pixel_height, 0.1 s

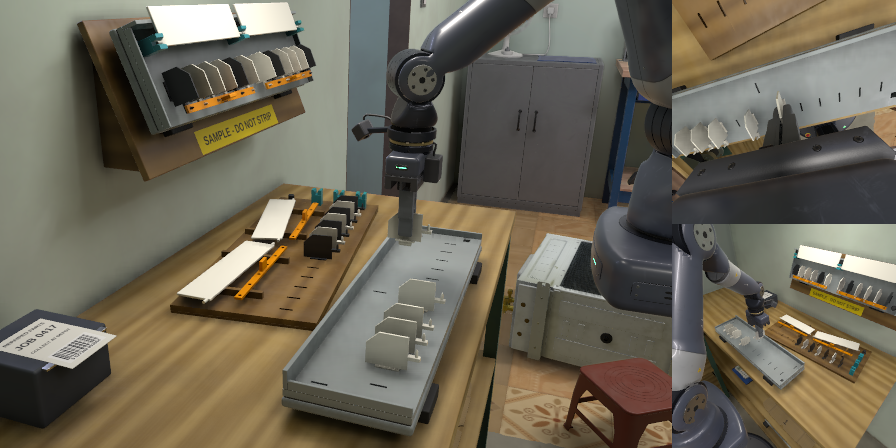R 112 334 907, 0 100 0, 32 0 95, 1. Base. Camera 467, 1 34 94, 100 -2 0

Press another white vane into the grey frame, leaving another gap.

R427249106499501499499
